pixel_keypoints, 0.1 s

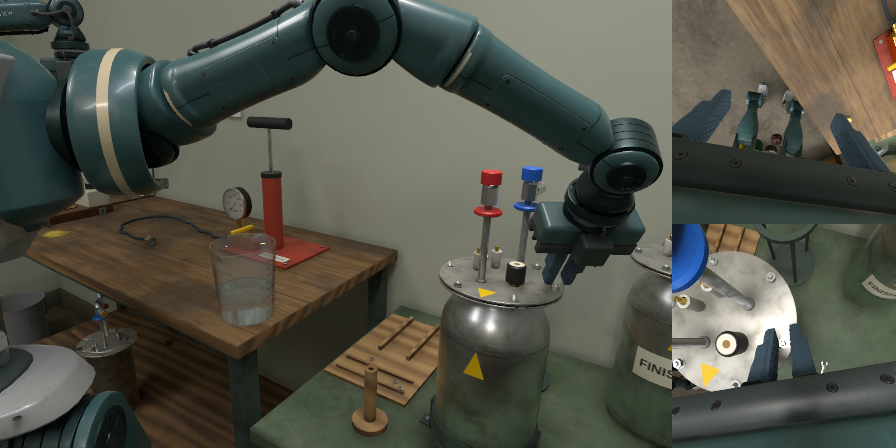R 308 69 609, 6 67 74, 100 2 -9, 14. L -549 -230 955, 0 96 29, 99 -3 10, 110. Base. Camera 1231, 0 -96 -29

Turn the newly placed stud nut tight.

R745490504701576504727578504 L239254502280341501217342501 B500500501
